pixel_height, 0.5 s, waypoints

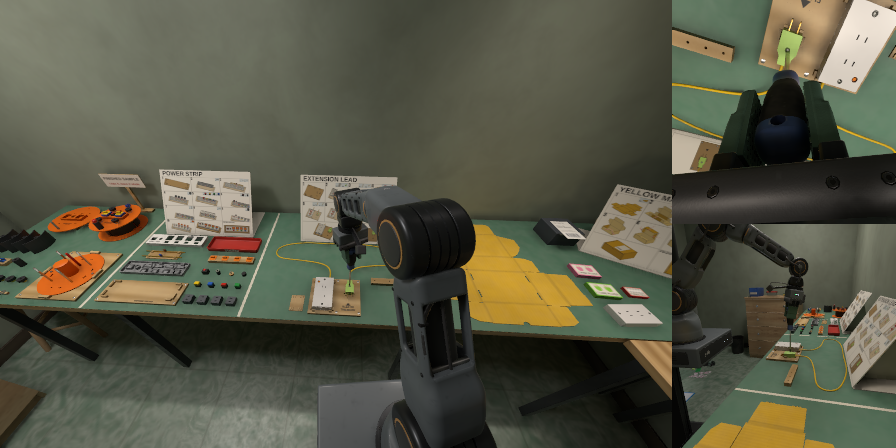R 49 545 477, 8 98 -17, -91 0 -41, 31. Base. Camera 745, 0 66 76, 100 0 0

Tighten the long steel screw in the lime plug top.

R351254200500366501491 B500500500
